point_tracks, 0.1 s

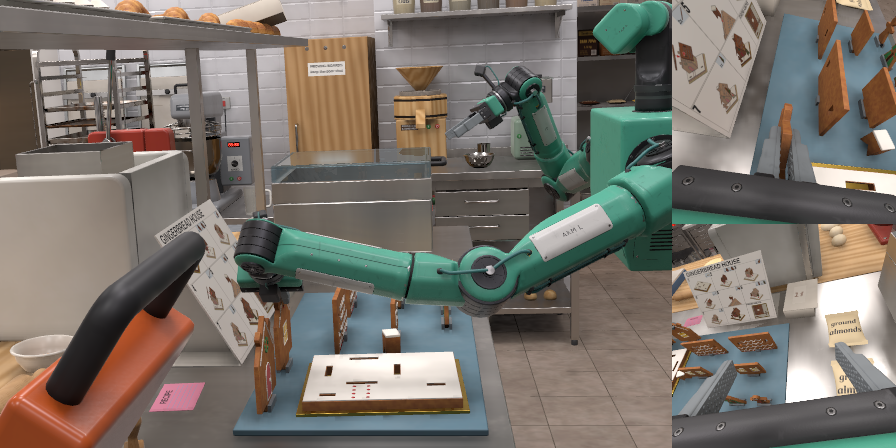R 294 -225 2146, -81 58 -1, -5 -5 100, 110. L -102 135 1609, 12 47 87, 99 -3 -12, 9. Base. Camera 582, -5 -98 -19
0: (493.5, 103.6, 2.147)
1: (459.1, 130.5, 2.081)
2: (449.3, 133.2, 2.210)
10: (267.7, 268.1, 1.504)
11: (287.2, 295.6, 1.607)
12: (272.0, 295.9, 1.610)
base: (0.000, 0.000, 0.000)

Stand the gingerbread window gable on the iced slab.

0: (493.6, 103.6, 2.147)
1: (459.2, 130.5, 2.081)
2: (449.3, 133.2, 2.210)
10: (267.1, 259.7, 1.501)
11: (284.4, 287.8, 1.605)
12: (273.7, 288.0, 1.607)
